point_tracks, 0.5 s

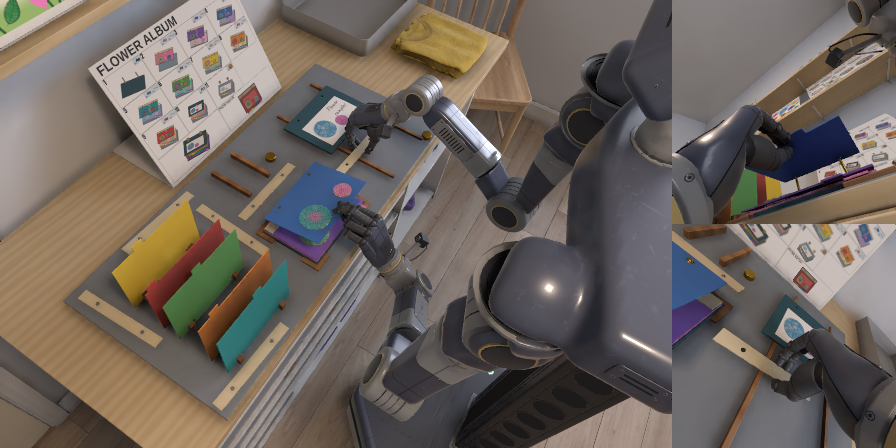R 60 -192 1235, -7 56 82, -85 -47 25, 18, tips 15 26 125, 24 60 125, 6 60 125, -9 41 58, -21 40 53. L 10 -28 1048, -84 -50 21, -8 49 87, 0, tips 15 -41 123, 24 -50 126, 6 -52 125, -10 -43 56, -22 -42 51. Base. Camera 941, 7 -56 -83
0: (365.5, 107.5, 1.136)
1: (366.5, 147.8, 1.230)
2: (353.0, 141.0, 1.240)
3: (0.015, 0.026, 0.125)
4: (0.024, 0.060, 0.125)
5: (0.006, 0.060, 0.125)
6: (-0.009, 0.041, 0.058)
7: (-0.021, 0.040, 0.053)
10: (390.0, 238.6, 1.024)
11: (339.5, 211.8, 1.057)
12: (340.3, 206.9, 1.040)
13: (0.015, -0.041, 0.123)
14: (0.024, -0.050, 0.126)
15: (0.006, -0.052, 0.125)
16: (-0.010, -0.043, 0.056)
17: (-0.022, -0.042, 0.051)
base: (0.000, 0.000, 0.000)

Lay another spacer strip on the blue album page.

0: (365.3, 108.0, 1.138)
1: (363.6, 146.8, 1.234)
2: (355.3, 142.6, 1.240)
3: (0.016, 0.039, 0.123)
4: (0.023, 0.055, 0.124)
5: (0.006, 0.058, 0.124)
6: (-0.010, 0.042, 0.058)
7: (-0.021, 0.041, 0.053)
10: (389.2, 239.6, 1.026)
11: (338.7, 212.9, 1.059)
12: (339.5, 208.0, 1.042)
13: (0.021, -0.076, 0.103)
14: (0.017, -0.028, 0.114)
15: (0.005, -0.034, 0.113)
16: (-0.011, -0.042, 0.056)
